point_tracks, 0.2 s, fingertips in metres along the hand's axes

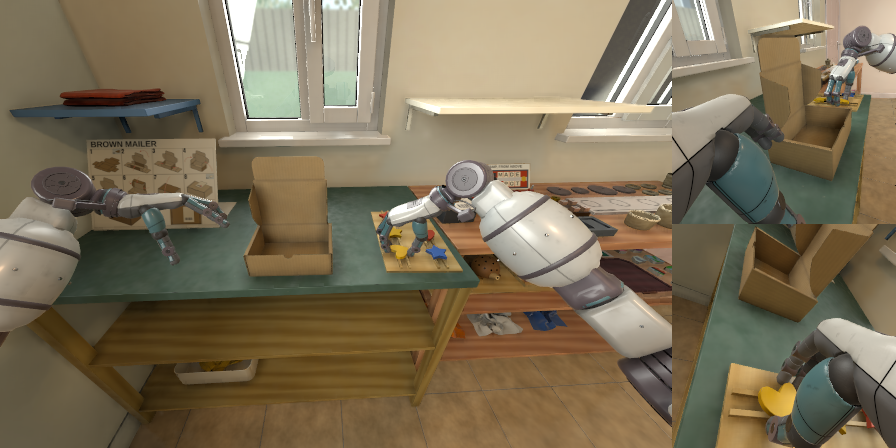R 182 69 663, 0 82 57, -93 -21 30, 42, tips 22 27 153, 30 90 155, 6 90 154. L -341 37 578, 53 78 33, -66 63 -41, 116, tips 21 10 153, 30 -126 155, 6 -126 154. Base. Head -3 33. Camera 444, 0 -84 -54
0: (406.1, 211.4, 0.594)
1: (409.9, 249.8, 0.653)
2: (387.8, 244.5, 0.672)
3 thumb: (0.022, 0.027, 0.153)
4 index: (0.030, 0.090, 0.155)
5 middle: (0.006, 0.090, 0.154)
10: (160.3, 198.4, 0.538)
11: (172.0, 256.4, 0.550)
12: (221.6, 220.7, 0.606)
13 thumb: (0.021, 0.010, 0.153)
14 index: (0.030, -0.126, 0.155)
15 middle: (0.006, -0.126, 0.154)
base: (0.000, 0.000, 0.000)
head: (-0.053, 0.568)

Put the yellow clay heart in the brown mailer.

0: (406.5, 209.3, 0.591)
1: (407.5, 247.5, 0.652)
2: (390.6, 243.4, 0.667)
3 thumb: (0.023, 0.040, 0.151)
4 index: (0.030, 0.080, 0.153)
5 middle: (0.006, 0.086, 0.153)
10: (160.4, 198.4, 0.538)
11: (172.0, 256.4, 0.550)
12: (221.6, 220.7, 0.606)
13 thumb: (0.021, 0.010, 0.152)
15 middle: (0.006, -0.127, 0.154)
head: (-0.052, 0.570)
